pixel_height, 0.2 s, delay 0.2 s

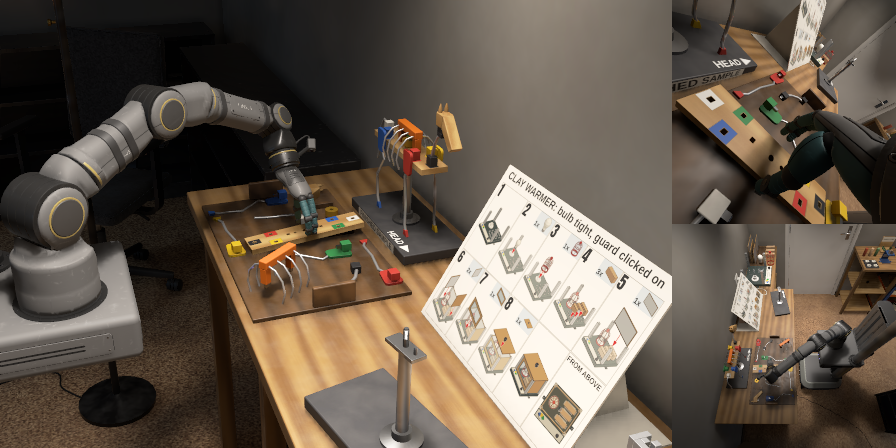R -65 712 1466, 7 100 1, 38 -2 -93, 67, tips 13 -1 104, 20 79 105, 5 79 105. Base. Camera 761, 0 44 90, 100 0 0

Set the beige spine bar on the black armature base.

R304229030500500500500t500500500i500501500m500500500 B500500500
